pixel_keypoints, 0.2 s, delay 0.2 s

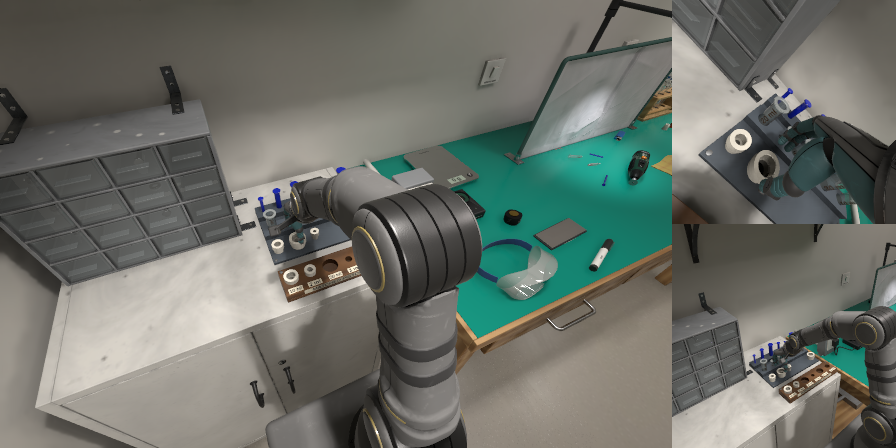R -96 16 752, 0 69 72, -40 -66 63, 50, tips 12 8 105, 20 71 105, 5 70 105. Base. Head -24 46. Camera 603, 0 -69 -72

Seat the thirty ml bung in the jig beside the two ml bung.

R455462519464529520456503513t500501500i500499500m500499500
